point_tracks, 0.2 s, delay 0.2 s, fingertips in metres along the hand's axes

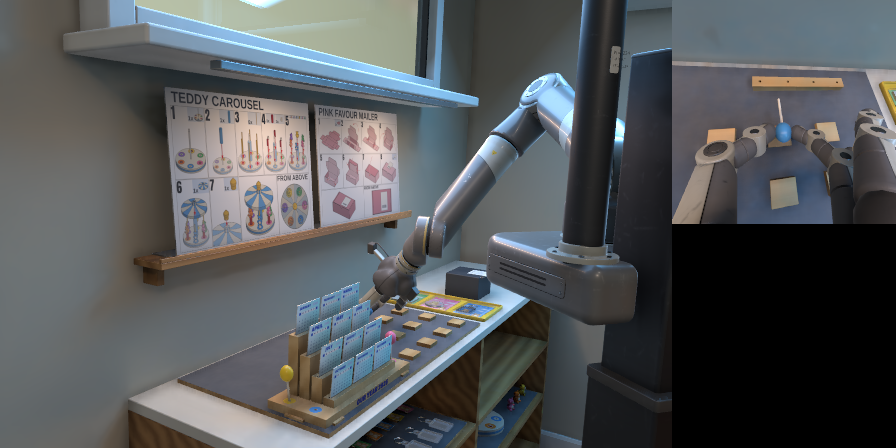R 83 211 1413, -45 66 61, 66 -22 72, 18, tips 0 -23 175, 30 104 173, 0 19 177, -30 100 174. Base. Camera 478, 3 -99 -14
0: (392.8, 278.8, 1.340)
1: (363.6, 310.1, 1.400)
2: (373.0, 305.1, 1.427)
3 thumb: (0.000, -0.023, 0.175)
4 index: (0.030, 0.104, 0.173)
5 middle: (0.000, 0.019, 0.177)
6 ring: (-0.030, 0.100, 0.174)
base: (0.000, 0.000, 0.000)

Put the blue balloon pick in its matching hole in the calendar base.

0: (393.0, 266.1, 1.336)
1: (365.6, 297.1, 1.401)
2: (371.3, 294.2, 1.417)
3 thumb: (0.000, -0.016, 0.173)
4 index: (0.030, 0.108, 0.170)
5 middle: (0.000, 0.009, 0.174)
6 ring: (-0.030, 0.095, 0.176)
